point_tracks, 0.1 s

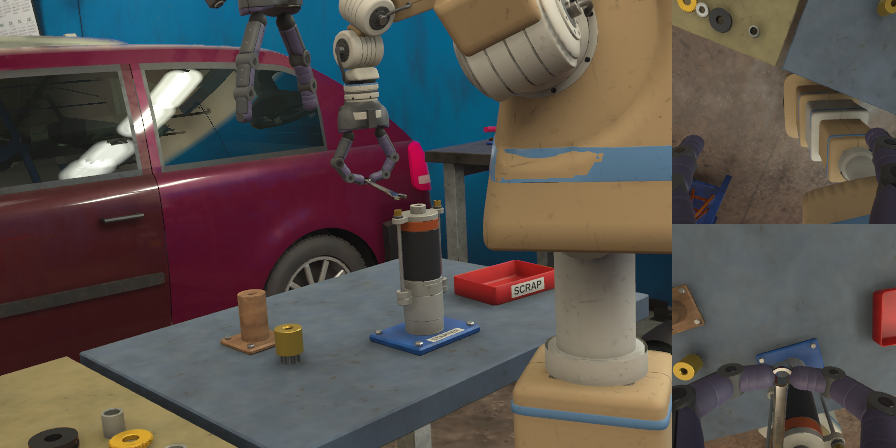R 56 -70 1475, 8 98 19, 93 -14 34, 10, tips 0 -15 129, 0 12 130. L -63 -133 921, 7 98 19, 43 -20 88, 126, tips 0 75 146, 0 -74 147. Base. Camera 470, -7 -98 -19
0: (362.1, 115.4, 1.452)
1: (359.1, 184.5, 1.470)
2: (374.6, 182.4, 1.480)
3: (0.000, -0.015, 0.129)
4: (0.000, 0.012, 0.130)
10: (268.3, -9.8, 0.898)
11: (308.1, 97.5, 0.986)
12: (243.2, 107.7, 0.857)
13: (0.000, 0.075, 0.146)
14: (0.000, -0.074, 0.147)
base: (0.000, 0.000, 0.000)

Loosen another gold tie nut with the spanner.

0: (350.1, 120.0, 1.440)
1: (349.6, 189.2, 1.459)
2: (359.8, 187.8, 1.467)
3: (0.000, 0.002, 0.118)
4: (0.000, -0.015, 0.109)
10: (267.5, -9.5, 0.898)
11: (307.4, 97.8, 0.985)
12: (242.4, 108.2, 0.856)
